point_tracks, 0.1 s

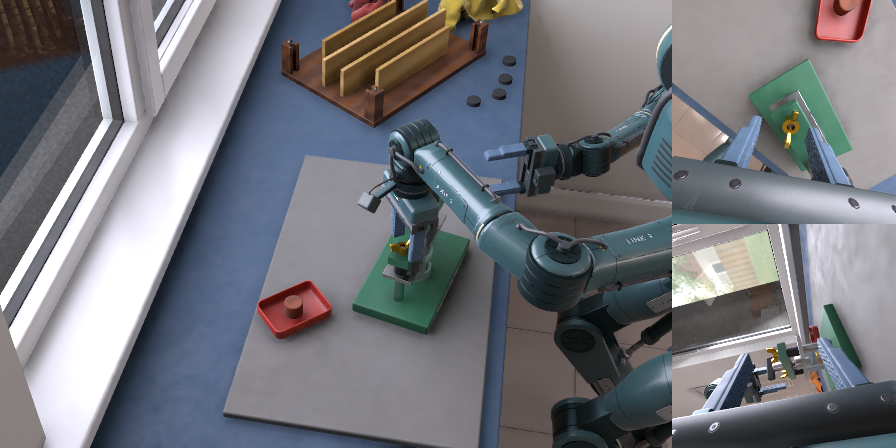R 286 -94 1815, -97 16 -17, 0 73 69, 76. L 116 29 1601, -1 72 69, -39 -64 67, 52. Base. Camera 1305, 1 -72 -69
0: (549.0, 162.7, 1.835)
1: (491.4, 152.6, 1.782)
2: (486.0, 191.7, 1.848)
10: (410.1, 186.1, 1.519)
11: (396.3, 226.8, 1.625)
12: (415.4, 255.3, 1.577)
base: (0.000, 0.000, 0.000)

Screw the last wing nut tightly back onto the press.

0: (549.0, 162.7, 1.835)
1: (491.5, 152.5, 1.782)
2: (486.1, 191.6, 1.848)
10: (423.4, 188.6, 1.515)
11: (408.6, 229.2, 1.621)
12: (428.1, 257.9, 1.573)
